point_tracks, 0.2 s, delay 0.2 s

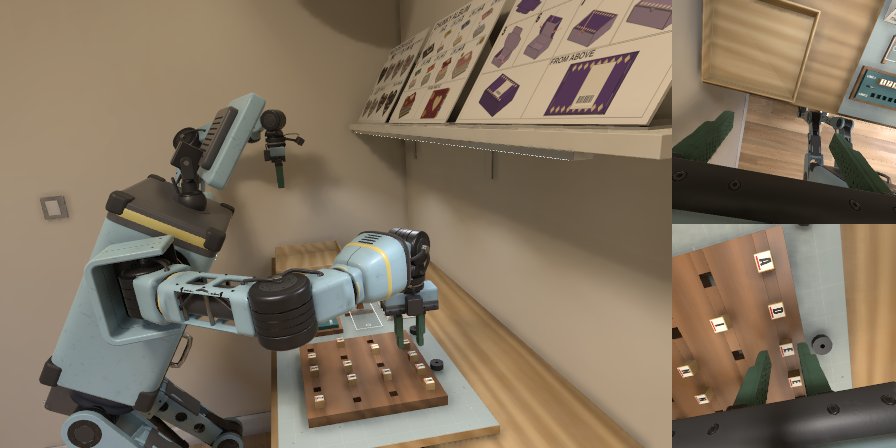R 156 245 910, 7 97 25, 99 -10 12, 32. L -191 -144 1481, 8 97 24, 16 23 -96, 110. Base. Camera 554, -8 -97 -24
0: (407.4, 286.3, 0.880)
1: (397.2, 340.8, 0.907)
2: (420.9, 337.5, 0.913)
10: (275.6, 146.0, 1.452)
11: (280.3, 183.8, 1.419)
12: (278.9, 178.8, 1.544)
base: (0.000, 0.000, 0.000)

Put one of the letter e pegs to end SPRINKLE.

0: (408.5, 289.3, 0.879)
1: (398.6, 343.9, 0.905)
2: (422.3, 340.5, 0.911)
10: (275.6, 146.0, 1.453)
11: (280.2, 183.8, 1.419)
12: (278.9, 178.8, 1.544)
